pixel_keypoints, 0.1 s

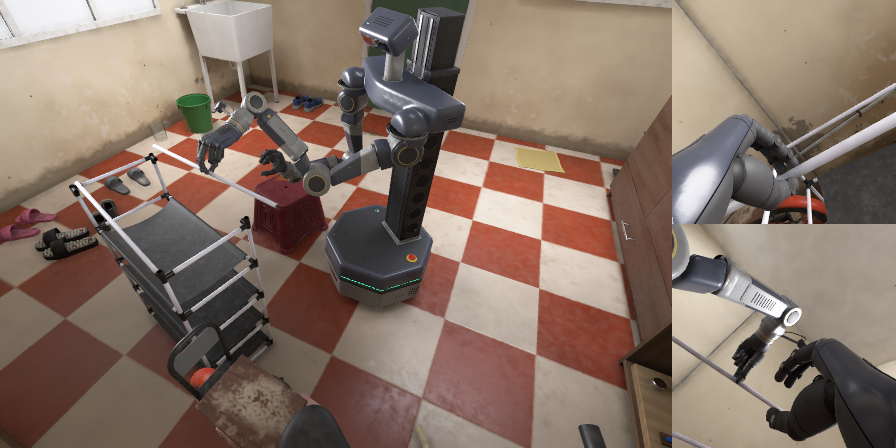R -266 -208 1223, -53 45 -71, 14 -79 -60, 31, tips 15 24 125, 23 70 126, 7 70 125, -9 40 66, -21 39 59. L -378 -161 975, -31 90 31, 45 -14 88, 7, tips 14 -32 125, 24 -53 126, 6 -54 124, -10 -43 56, -22 -42 51. Base. Camera 1392, 1 -74 -67

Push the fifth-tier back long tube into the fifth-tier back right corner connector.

R448399500427421497427407502t500500500r500500500l499501499 L379356499374416495368416503t502488497i499506498m500505498r500501500l501501501 B518492469
